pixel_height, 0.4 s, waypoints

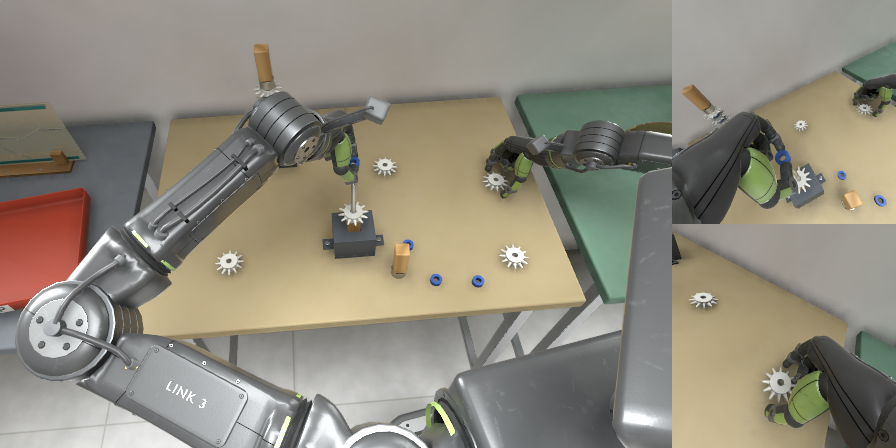R 320 752 635, -33 94 -9, -25 1 97, 38, tips 15 10 125, 15 83 125, 7 43 74, -10 40 66, -21 39 60. L 17 549 493, 35 94 -1, -1 -1 -100, 8, tips 18 -30 106, 18 -61 108, 6 -44 67, -10 -42 60, -22 -41 55. Base. Camera 767, -2 82 57, 100 2 0

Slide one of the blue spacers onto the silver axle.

R497178015t500500500i500500500m500500500r500500500l500500500 L354179186500500500497t500499499i500502499m500501501r500500500l500500500 B500500500
